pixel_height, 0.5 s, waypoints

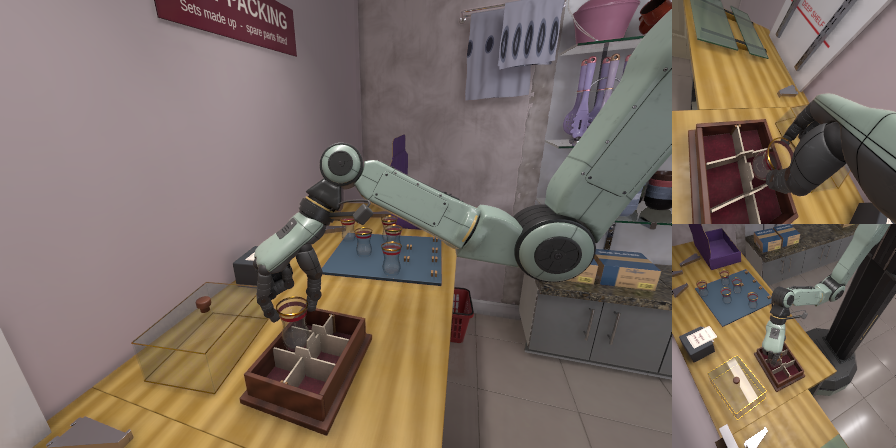R -99 316 475, 1 100 0, -93 1 -37, 29, tips 19 21 149, 20 86 150, 8 53 76, -13 51 68. Camera 441, -2 33 94, 100 6 0

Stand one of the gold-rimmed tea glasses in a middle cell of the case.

R292323090500500500485t501506499i500494499m500500500r500501500
